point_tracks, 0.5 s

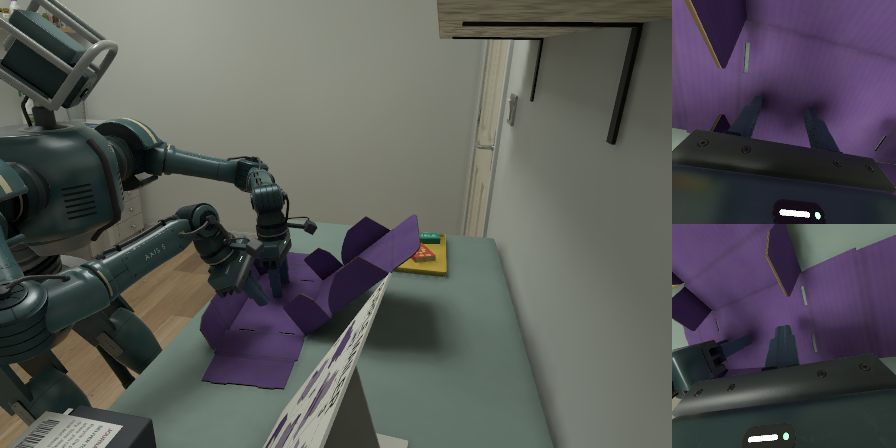R -147 148 904, 46 73 51, -14 63 -76, 0. L -127 141 1056, 10 94 34, -14 35 -93, 60. Base. Camera 523, 2 -94 -35
0: (225.2, 256.0, 0.842)
1: (262.0, 294.0, 0.911)
2: (259.3, 301.6, 0.896)
10: (272.5, 236.0, 1.015)
11: (275.8, 292.5, 1.019)
12: (284.3, 276.2, 1.093)
base: (0.000, 0.000, 0.000)

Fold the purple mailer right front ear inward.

0: (159.9, 248.4, 0.784)
1: (201.5, 292.5, 0.850)
2: (197.3, 300.5, 0.834)
10: (273.0, 241.8, 1.020)
11: (276.0, 298.1, 1.023)
12: (284.6, 281.2, 1.098)
